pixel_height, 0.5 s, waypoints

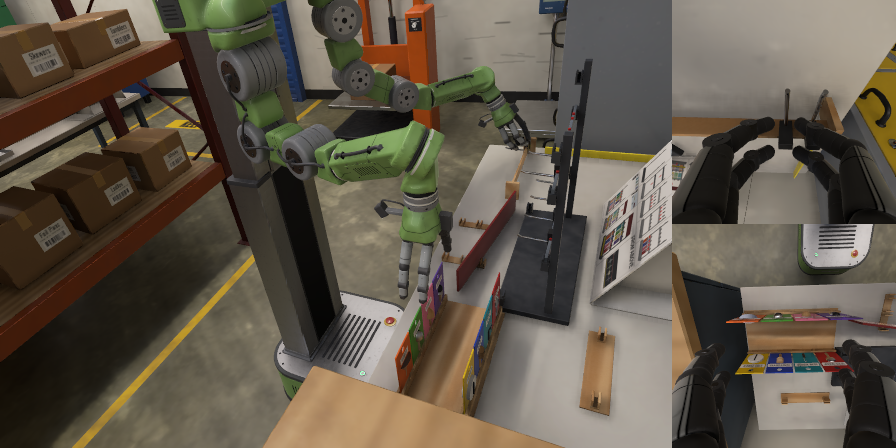R 70 607 693, 0 100 0, 46 0 89, 126, tips 18 -74 147, 18 74 147, -18 74 147, -18 -74 147. L 505 794 1486, 47 85 -25, 47 0 88, 21, tips 19 19 147, 18 -18 146, -18 -18 147, -18 18 146. Base. Camera 863, -10 56 82, 99 17 0

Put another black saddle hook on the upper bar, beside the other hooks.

R425267255500500500500i500500500m500500500 L520144062500500501501t500501499i500499500m500500499r500500500 B500500500
